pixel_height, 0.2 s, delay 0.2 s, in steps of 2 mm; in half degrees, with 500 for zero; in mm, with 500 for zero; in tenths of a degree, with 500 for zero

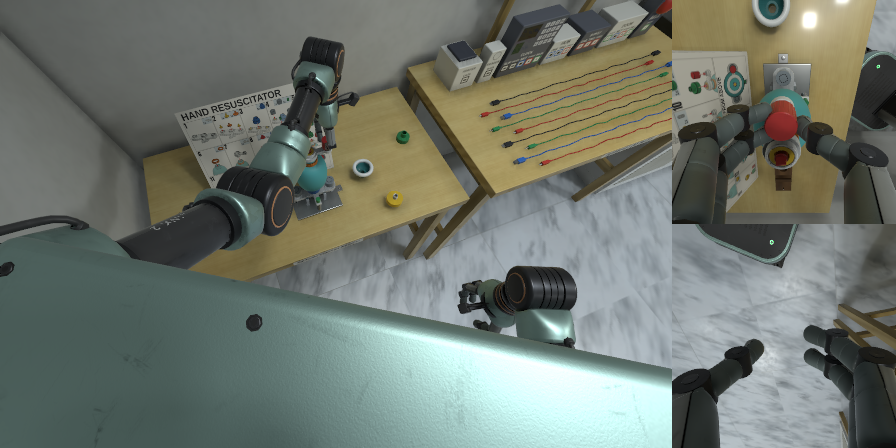R 312 688 96, 0 100 0, -21 0 98, 35, tips 0 -27 146, 12 25 147, -12 26 147. L -26 619 524, 0 100 0, 31 0 -95, 17, tips 0 17 144, 12 -18 146, -12 -16 146. Base. Camera 1605, 0 91 41, 100 0 0

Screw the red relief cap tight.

R473310458500500500499t500500500i500500500m500500500 L325140493500606500485t500475487i500522491m500522490 B500500500
